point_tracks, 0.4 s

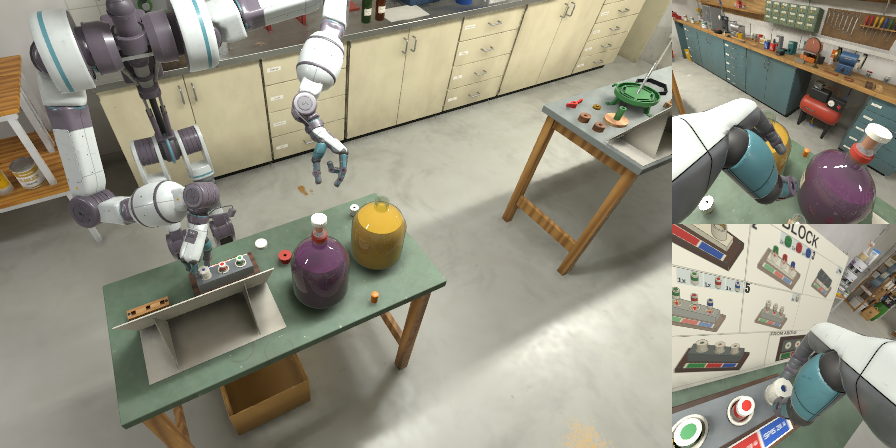R -433 148 1337, -1 68 74, -35 69 -64, 15, tips 19 33 153, 23 80 155, 9 56 79. L -25 -142 1326, -14 99 10, -98 -15 13, 23, tips 21 -27 154, 22 -88 155, 8 -54 93. Base. Camera 1185, 1 -68 -74
0: (193.0, 244.8, 1.249)
1: (204.9, 264.3, 1.348)
2: (199.0, 272.3, 1.326)
3: (0.019, 0.033, 0.153)
4: (0.023, 0.080, 0.155)
5: (0.009, 0.056, 0.079)
10: (332.4, 141.6, 1.314)
11: (320.8, 178.0, 1.329)
12: (333.9, 179.8, 1.323)
13: (0.021, -0.027, 0.154)
14: (0.022, -0.088, 0.155)
15: (0.008, -0.054, 0.093)
base: (0.000, 0.000, 0.000)

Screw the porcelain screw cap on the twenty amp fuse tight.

0: (193.8, 244.5, 1.250)
1: (204.1, 266.0, 1.344)
2: (200.4, 270.5, 1.331)
3: (0.033, 0.058, 0.146)
4: (0.026, 0.060, 0.149)
5: (0.009, 0.055, 0.080)
10: (332.7, 141.6, 1.314)
11: (321.0, 178.0, 1.330)
12: (334.2, 179.9, 1.324)
13: (0.021, -0.028, 0.154)
15: (0.008, -0.055, 0.093)
